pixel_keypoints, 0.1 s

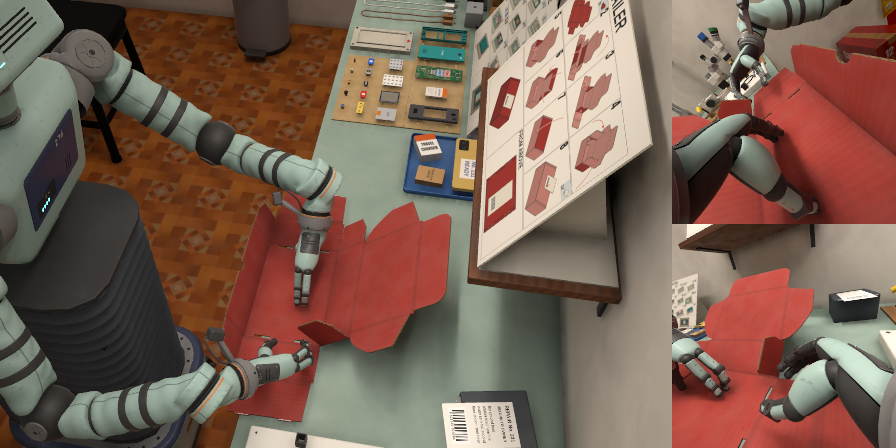R -84 212 1240, 13 -26 95, 99 11 -11, 40, tips 13 13 104, 18 65 105, 3 66 106. L -66 111 1373, -10 66 74, 5 -74 67, 81, tips 13 7 103, 18 -89 104, 4 -90 105. Base. Camera 1935, -1 -64 -76

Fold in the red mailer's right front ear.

R421760478422705480453712480t500500500i500500500m500500500 L469530505468559503463614510t500499500i501500500m500506502 B500500500
